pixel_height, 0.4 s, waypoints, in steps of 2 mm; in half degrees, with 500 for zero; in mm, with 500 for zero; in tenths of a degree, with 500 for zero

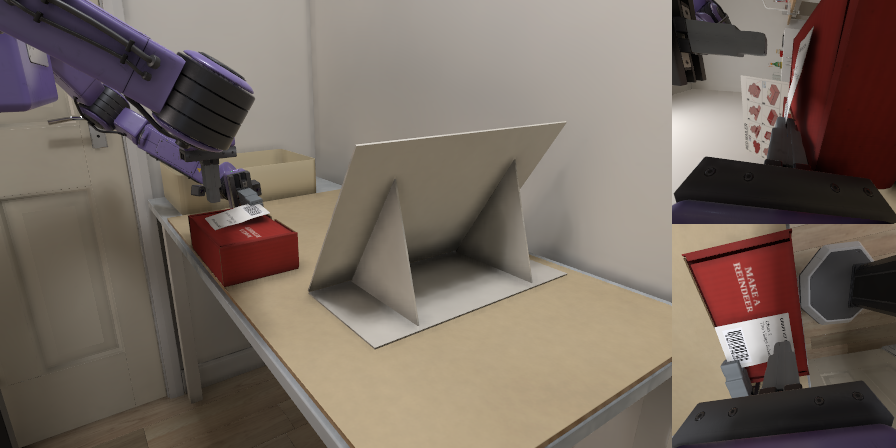R -244 211 832, 0 100 0, -86 0 -51, 0. L -178 249 906, 51 5 -86, 6 99 10, 0. Base. Camera 1112, -1 31 95, 100 2 0

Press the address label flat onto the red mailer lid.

R215208436 L254202431500500501502 B500500500
